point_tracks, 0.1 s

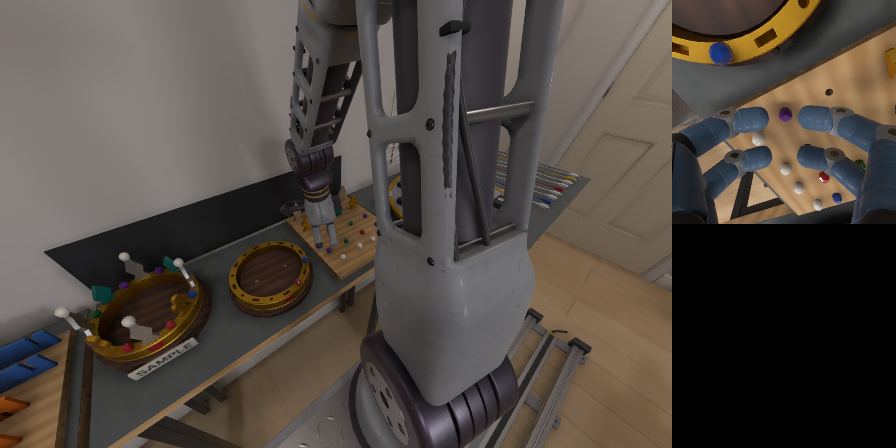R -29 44 618, 10 74 66, -18 -64 74, 21, tips 18 -19 130, 18 19 130, -18 18 130, -18 -18 130. Camera 487, 0 -76 -65
0: (318.0, 204.3, 0.538)
1: (325.6, 244.4, 0.603)
2: (323.3, 234.0, 0.633)
3: (0.018, -0.019, 0.130)
4: (0.018, 0.019, 0.130)
5: (-0.018, 0.018, 0.130)
6: (-0.018, -0.018, 0.130)

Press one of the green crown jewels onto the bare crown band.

0: (322.3, 201.5, 0.552)
1: (331.1, 239.6, 0.621)
2: (324.8, 230.6, 0.648)
3: (0.018, -0.019, 0.131)
4: (0.018, 0.019, 0.131)
5: (-0.018, 0.019, 0.130)
6: (-0.018, -0.019, 0.130)
